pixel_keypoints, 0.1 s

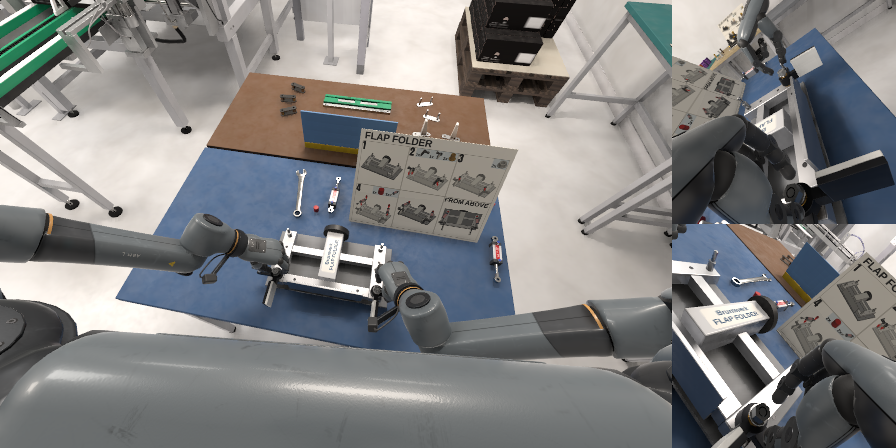R 124 161 687, 0 45 89, -15 -88 45, 11, tips 17 27 124, 25 66 125, 6 44 75, -13 40 67. L -164 122 724, 5 50 86, -100 10 0, 12, tips 16 -26 123, 25 -66 124, 6 -44 75, -13 -40 66. Base. Head 4 60. Camera 778, 0 -50 -87

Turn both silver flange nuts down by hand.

R555571500548598503546585498t501500500i500500500m500500499r500500500 L427540498436568498443563502t499500500i500501500m500500500r500500500 B500500500
